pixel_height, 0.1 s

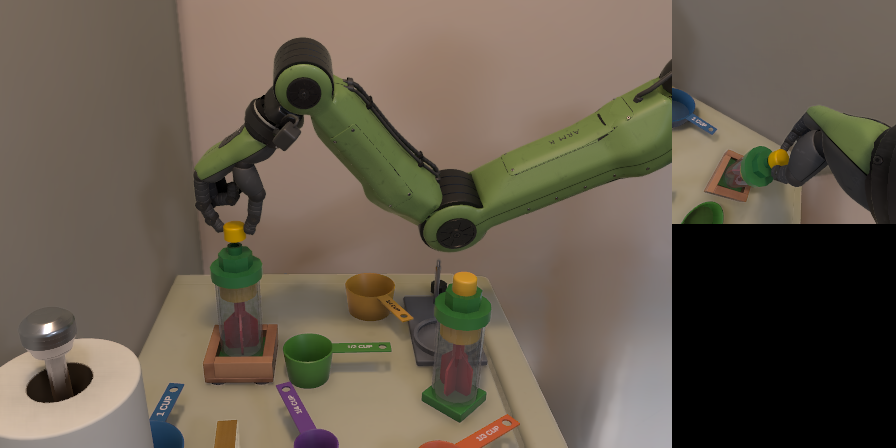R -133 329 732, 5 99 15, -98 2 18, 13, tips 16 27 124, 15 67 125, 7 44 68, -10 41 61. Base. Camera 553, 0 41 91, 100 0 0

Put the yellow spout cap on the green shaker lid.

R232226220500500500487t499505499i501496499m500500500r500500501 B500500500
